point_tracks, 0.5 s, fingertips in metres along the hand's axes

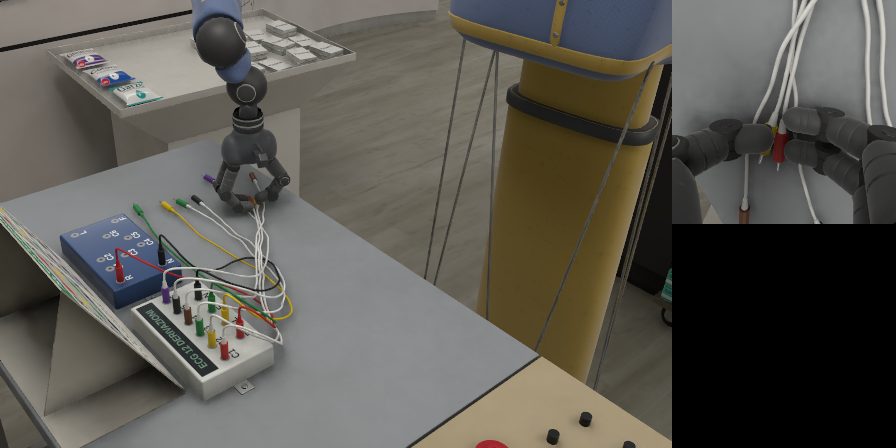R -175 -38 1587, -3 84 54, -93 18 -33, 7, tips 0 -20 153, 15 9 161, -15 11 160. Base. Camera 836, 3 -84 -54
0: (248.3, 152.7, 1.522)
1: (256.4, 203.3, 1.592)
2: (243.7, 205.5, 1.583)
3 thumb: (0.000, -0.020, 0.153)
4 index: (0.015, 0.009, 0.161)
5 middle: (-0.015, 0.011, 0.160)
base: (0.000, 0.000, 0.000)

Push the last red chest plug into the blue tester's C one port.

0: (249.0, 154.7, 1.526)
1: (255.1, 205.5, 1.594)
2: (245.7, 207.2, 1.587)
3 thumb: (0.000, -0.003, 0.150)
4 index: (0.015, -0.006, 0.151)
5 middle: (-0.015, -0.007, 0.151)
